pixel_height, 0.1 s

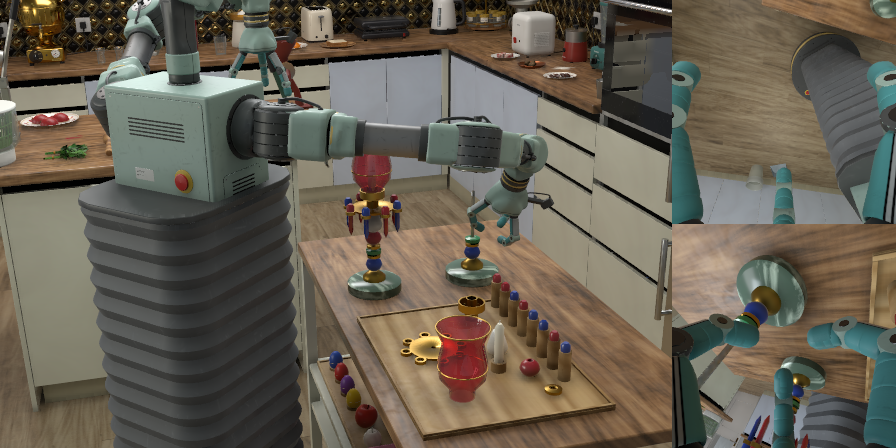R 334 738 1922, -20 90 38, -58 20 -79, 45, tips 0 -31 133, 25 15 132, -27 15 133. L -201 434 2173, 0 100 0, 83 0 -55, 142, tips 0 82 147, 71 -41 147, -71 -41 147. Base. Camera 883, -1 34 94, 100 4 0

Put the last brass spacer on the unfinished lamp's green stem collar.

R504240151491509500499t500500500i500500500m501499500 L260087449500500500500 B500500500
